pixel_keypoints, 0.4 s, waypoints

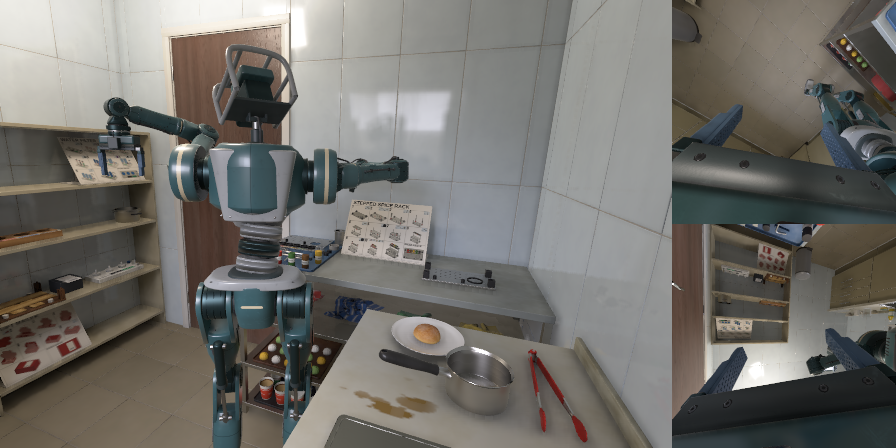R -76 -197 1537, -95 31 3, 12 46 -88, 110. L -727 -178 1130, -3 98 22, 100 1 8, 110. Base. Camera 519, 3 -98 -22

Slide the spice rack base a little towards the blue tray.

R534448485515453515505454512 L284367500 B500500500
